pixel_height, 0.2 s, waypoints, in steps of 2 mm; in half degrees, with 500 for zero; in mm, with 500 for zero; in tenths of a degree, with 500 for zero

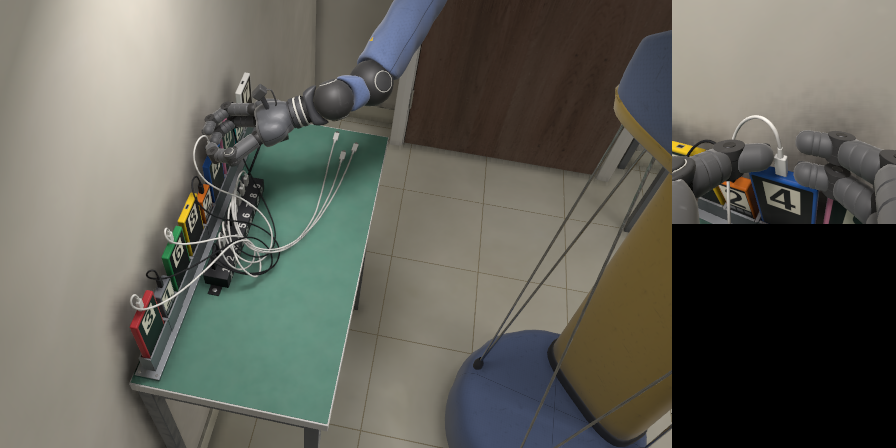R -215 903 884, -93 33 -15, -12 12 99, 18, tips 0 -21 159, 15 19 160, -15 20 160. Base. Camera 1889, 3 79 61, 100 -4 0

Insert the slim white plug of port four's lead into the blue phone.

R211142494500500500499t500500500i500500500m500501500 B500500500
